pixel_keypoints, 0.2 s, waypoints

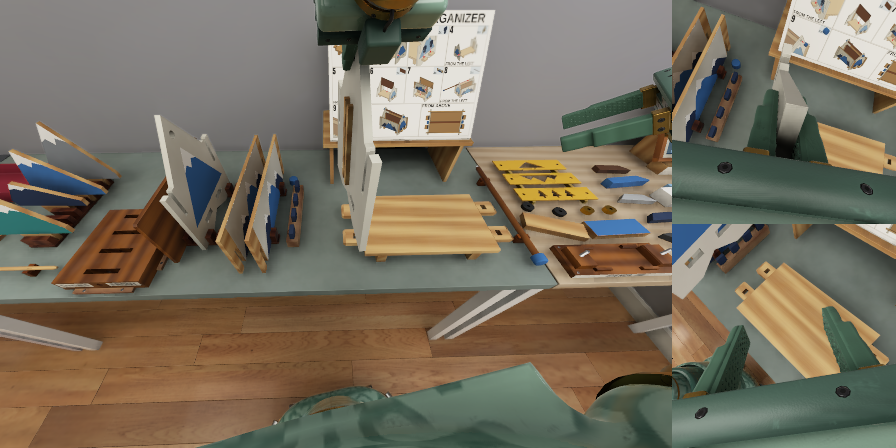R 345 -136 325, -64 7 77, 56 -64 52, 66. L 26 -221 298, -11 -18 98, 99 -11 9, 12. Base. Camera 530, 0 -62 -78

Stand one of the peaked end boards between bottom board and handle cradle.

R881292502736380501736342501 L550135494527249494513250498 B501478494
